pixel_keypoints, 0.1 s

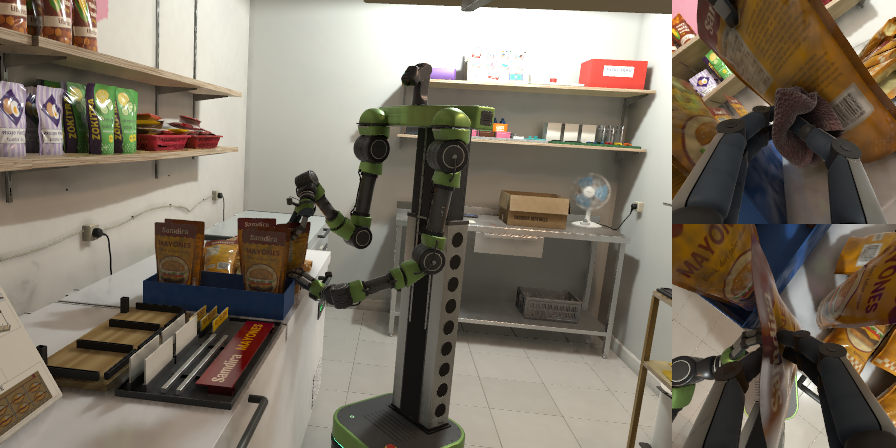R -168 45 2045, -41 91 -9, -57 -18 80, 0, tips 0 -9 147, 12 0 145, -12 4 148. L -161 197 2030, -83 -44 34, 5 55 84, 0, tips 0 11 145, 12 -6 147, -12 -6 147. Base. Camera 1477, 6 -98 -17

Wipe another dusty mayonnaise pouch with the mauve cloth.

R469473500457515500455514500t500522489i500489495m500484492 L483572498458551495457548500t500478489i500519490m500519491 B500500500
